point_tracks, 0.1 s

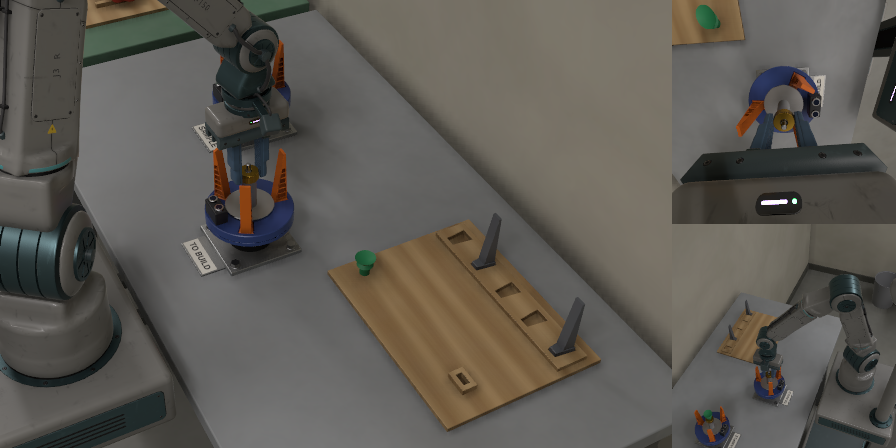R -129 -78 1525, -4 74 67, -86 32 -40, 29. Base. Camera 1113, 4 -74 -67
0: (246.0, 103.3, 1.444)
1: (262.3, 165.1, 1.534)
2: (232.7, 174.8, 1.515)
base: (0.000, 0.000, 0.000)

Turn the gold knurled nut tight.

0: (246.0, 103.4, 1.444)
1: (254.4, 169.9, 1.525)
2: (240.8, 170.0, 1.524)
